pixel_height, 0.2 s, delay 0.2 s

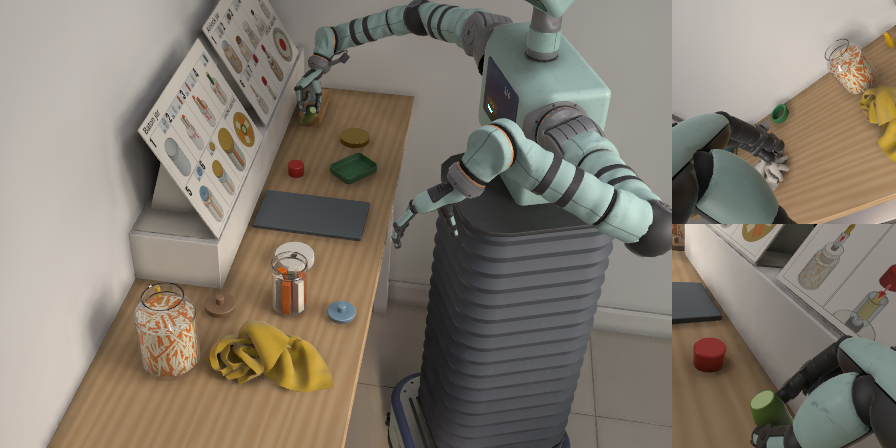R -48 1284 2155, 18 87 -45, -90 -4 -44, 10, tips 13 24 105, 13 56 105, 5 38 52. L 166 949 1191, 0 100 0, 98 0 19, 81, tips 13 10 103, 18 -89 104, 3 -90 105. Base. Camera 1383, 1 61 79, 100 -2 0

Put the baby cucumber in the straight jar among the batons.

R311104117476536490490t501509498i501492498m500500500 L425235434 B500500500
